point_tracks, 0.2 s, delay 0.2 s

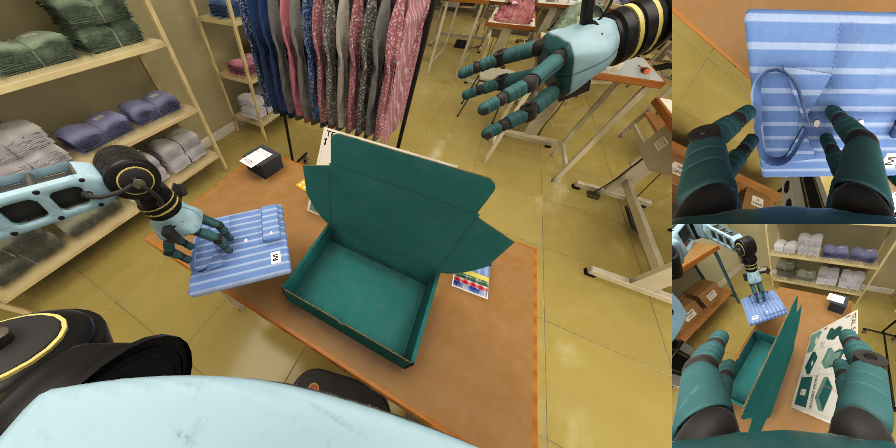R 214 -188 336, -84 24 49, 15 -76 63, 112, tips 19 -66 131, 19 66 131, -19 66 131, -19 -66 131. L -304 54 520, 7 61 79, 97 -24 10, 73, tips 19 52 134, 19 -37 133, -19 -37 133, -19 52 135. Base. Head 14 52. Camera 644, 0 -62 -79
0: (589.5, 47.9, 0.277)
1: (490.5, 118.2, 0.294)
2: (468.0, 81.3, 0.377)
3: (0.019, -0.066, 0.131)
4: (0.019, 0.066, 0.131)
5: (-0.019, 0.066, 0.131)
6: (-0.019, -0.066, 0.131)
10: (170.1, 213.2, 0.425)
11: (224.2, 241.5, 0.524)
12: (183.1, 251.5, 0.515)
13: (0.019, 0.052, 0.134)
14: (0.019, -0.037, 0.133)
15: (-0.019, -0.037, 0.133)
16: (-0.019, 0.052, 0.135)
base: (0.000, 0.000, 0.000)
head: (0.251, 0.902)

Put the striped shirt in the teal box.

0: (589.5, 48.0, 0.277)
1: (490.5, 118.2, 0.295)
2: (468.1, 81.2, 0.377)
10: (221.5, 212.3, 0.439)
11: (260.6, 246.8, 0.527)
12: (230.1, 245.2, 0.537)
13: (0.019, 0.046, 0.135)
14: (0.019, -0.024, 0.131)
15: (-0.019, -0.024, 0.131)
16: (-0.019, 0.037, 0.136)
